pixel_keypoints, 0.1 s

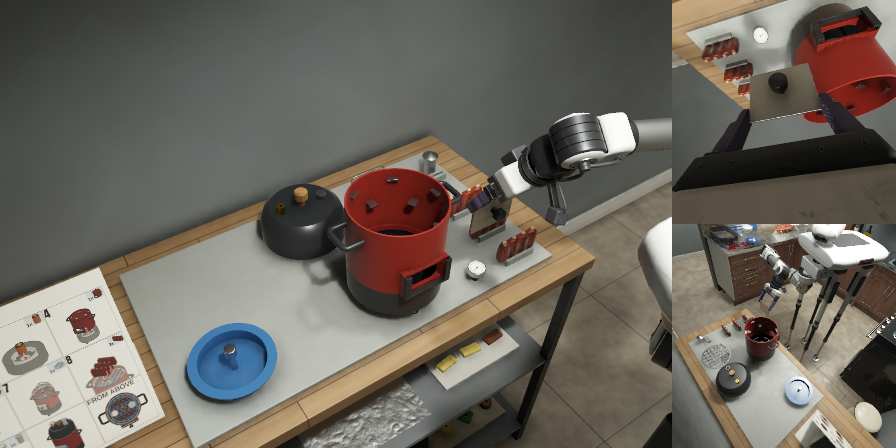R 284 -52 1017, -26 29 92, -86 37 -36, 93. Base. Camera 956, -3 -74 -68

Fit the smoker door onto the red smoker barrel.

R679439464663461467617493468 B500500500
